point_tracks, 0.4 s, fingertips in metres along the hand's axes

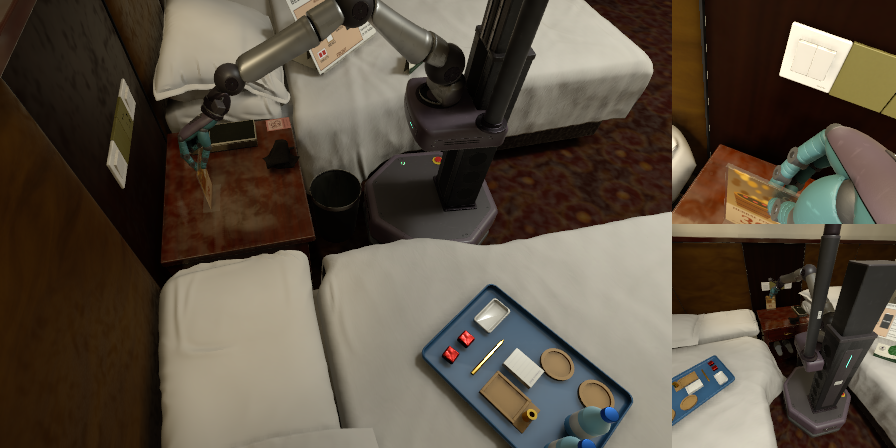R -362 -158 1098, 4 85 52, -99 12 -12, 0, tips 15 40 124, 23 55 125, 6 54 125, -10 43 56, -22 42 51. Base. Camera 1546, -1 -59 -80
0: (188.6, 119.2, 1.035)
1: (202.6, 163.2, 1.099)
2: (194.9, 164.0, 1.096)
3 thumb: (0.015, 0.040, 0.124)
4 index: (0.023, 0.055, 0.125)
5 middle: (0.006, 0.054, 0.125)
6 ring: (-0.010, 0.043, 0.056)
7 little: (-0.022, 0.042, 0.051)
base: (0.000, 0.000, 0.000)

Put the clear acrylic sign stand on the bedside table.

0: (167.1, 150.0, 1.034)
1: (182.5, 192.3, 1.098)
2: (174.7, 193.2, 1.095)
3 thumb: (0.016, 0.053, 0.119)
4 index: (0.022, 0.048, 0.123)
5 middle: (0.006, 0.046, 0.122)
6 ring: (-0.010, 0.043, 0.055)
7 little: (-0.021, 0.041, 0.051)
